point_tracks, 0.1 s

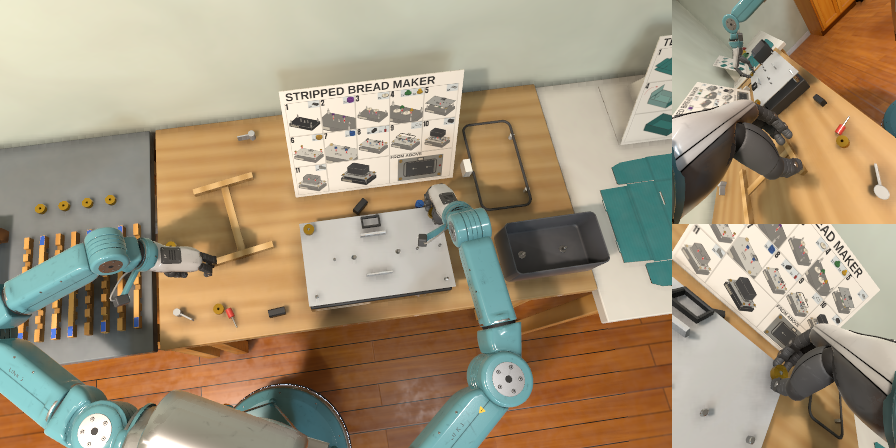R 231 -27 1158, 0 32 95, -12 -94 32, 15, tips 12 31 124, 24 60 125, 6 63 125. L -312 105 1075, 0 31 95, -98 19 -6, 34, tips 16 -22 125, 24 -71 126, 6 -71 125. Base. Camera 1195, 0 -32 -95
0: (442.6, 192.5, 1.045)
1: (433.5, 218.7, 1.153)
2: (430.9, 204.9, 1.164)
3: (0.012, 0.031, 0.124)
4: (0.024, 0.060, 0.125)
5: (0.006, 0.063, 0.125)
10: (176.7, 257.3, 0.961)
11: (181.6, 273.0, 1.074)
12: (205.8, 268.3, 1.077)
13: (0.016, -0.022, 0.125)
14: (0.024, -0.071, 0.126)
15: (0.006, -0.071, 0.125)
base: (0.000, 0.000, 0.000)

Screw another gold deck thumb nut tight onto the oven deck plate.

0: (443.5, 192.3, 1.044)
1: (433.0, 215.6, 1.154)
2: (432.8, 207.6, 1.161)
3: (0.020, 0.060, 0.112)
4: (0.022, 0.047, 0.120)
5: (0.006, 0.047, 0.118)
10: (176.9, 257.4, 0.961)
11: (181.7, 273.1, 1.074)
12: (205.9, 268.5, 1.077)
13: (0.015, -0.022, 0.125)
15: (0.007, -0.072, 0.126)
base: (0.000, 0.000, 0.001)
